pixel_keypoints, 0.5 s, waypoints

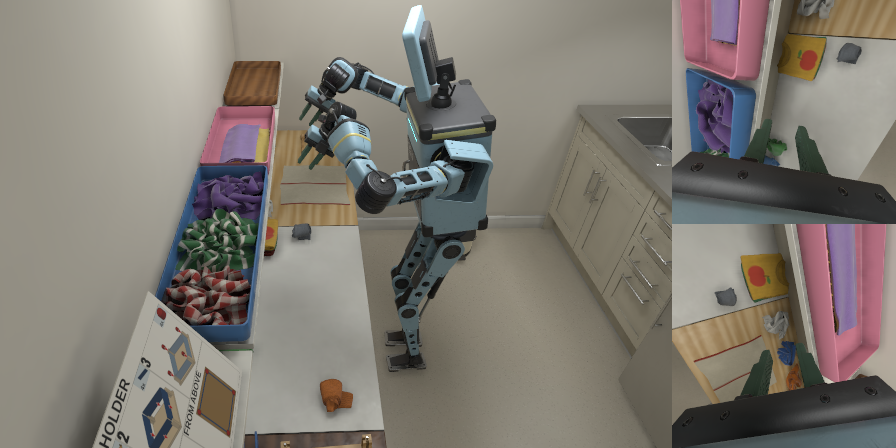R -113 -402 1900, -57 66 49, -82 -43 -37, 34. L -100 -207 1657, -57 66 49, 82 43 38, 34. Base. Camera 1348, 2 -78 -62

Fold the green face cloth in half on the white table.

R487307500 L489368500 B490574500
